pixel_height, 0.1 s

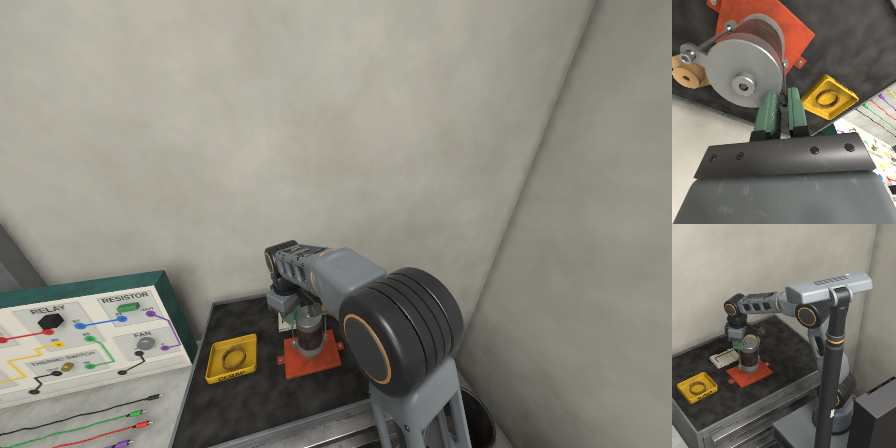R -121 493 425, 0 100 0, -52 -1 -86, 13. Base. Camera 673, 0 46 89, 100 0 0

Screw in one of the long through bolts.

R290314179500444500500 B500500500
